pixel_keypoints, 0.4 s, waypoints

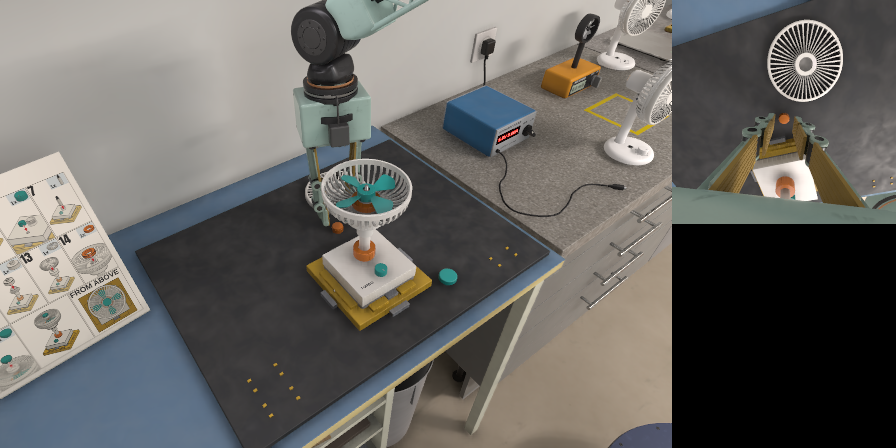R 2 -29 931, 4 79 61, 98 -16 14, 37. Camera 689, -2 -72 -69

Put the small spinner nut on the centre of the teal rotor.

R498415521487495520514488520
